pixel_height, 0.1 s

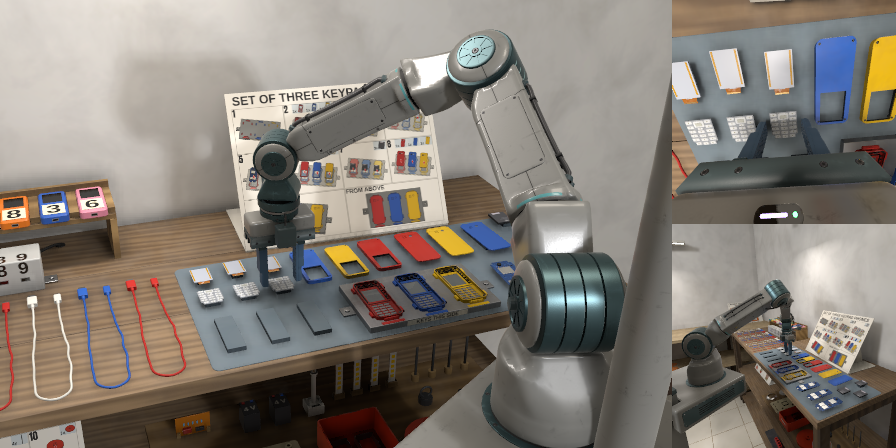R -83 690 1187, 1 100 1, 94 -1 35, 48. Base. Camera 716, 1 44 90, 100 -2 0

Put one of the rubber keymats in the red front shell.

R280277021500500500500 B500500500
